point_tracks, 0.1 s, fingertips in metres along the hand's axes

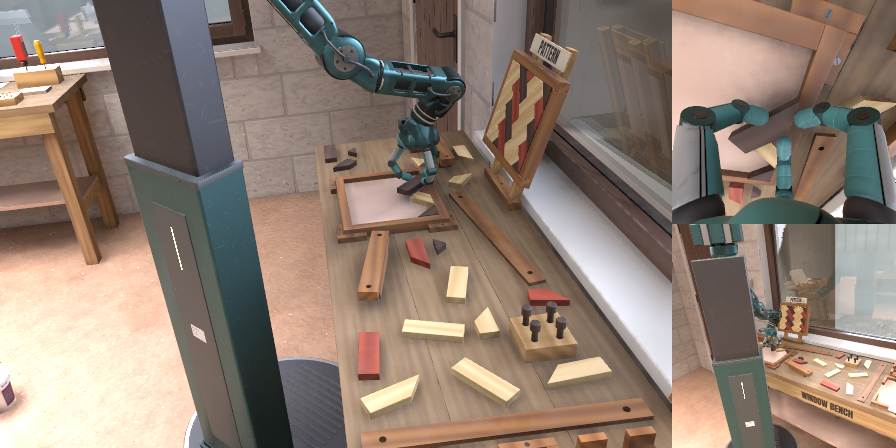R 204 -105 1490, 10 88 46, 97 1 -24, 34, tips 0 -28 137, 19 11 135, -23 13 137. Base. Camera 1479, -10 -87 -48
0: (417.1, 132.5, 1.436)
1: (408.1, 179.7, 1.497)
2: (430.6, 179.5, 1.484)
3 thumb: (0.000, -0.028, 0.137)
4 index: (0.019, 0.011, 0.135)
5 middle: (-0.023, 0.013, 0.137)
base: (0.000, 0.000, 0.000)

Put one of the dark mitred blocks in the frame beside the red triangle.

0: (417.6, 135.5, 1.438)
1: (411.6, 182.5, 1.497)
2: (427.9, 182.4, 1.488)
3 thumb: (0.000, -0.021, 0.133)
4 index: (0.018, 0.012, 0.135)
5 middle: (-0.018, 0.008, 0.134)
